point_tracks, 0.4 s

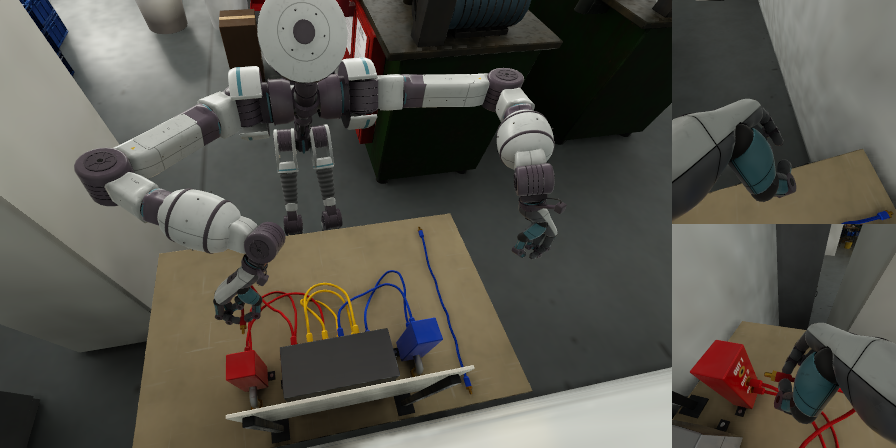R -253 264 876, 15 87 48, -99 15 3, 2, tips 24 41 133, 27 71 136, 9 56 78. L 572 101 973, -29 89 36, -88 -10 -46, 16, tips 24 -33 133, 25 -84 135, 9 -54 93. Base. Camera 1069, 3 -56 -83
0: (228.8, 286.0, 0.819)
1: (246.1, 319.4, 0.876)
2: (238.4, 320.5, 0.876)
3: (0.024, 0.041, 0.133)
4: (0.027, 0.071, 0.136)
5: (0.009, 0.056, 0.078)
10: (544.8, 221.0, 0.930)
11: (520.5, 256.0, 0.965)
12: (527.7, 256.7, 0.981)
13: (0.024, -0.033, 0.133)
14: (0.025, -0.084, 0.135)
15: (0.009, -0.054, 0.093)
base: (0.000, 0.000, 0.000)

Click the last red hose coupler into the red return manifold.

0: (230.0, 302.0, 0.815)
1: (246.6, 334.9, 0.872)
2: (239.1, 335.8, 0.873)
3: (0.027, 0.061, 0.123)
4: (0.031, 0.053, 0.124)
5: (0.009, 0.055, 0.079)
10: (544.9, 221.2, 0.931)
11: (520.5, 256.2, 0.965)
12: (527.7, 256.8, 0.981)
13: (0.024, -0.032, 0.133)
14: (0.026, -0.084, 0.135)
15: (0.009, -0.054, 0.092)
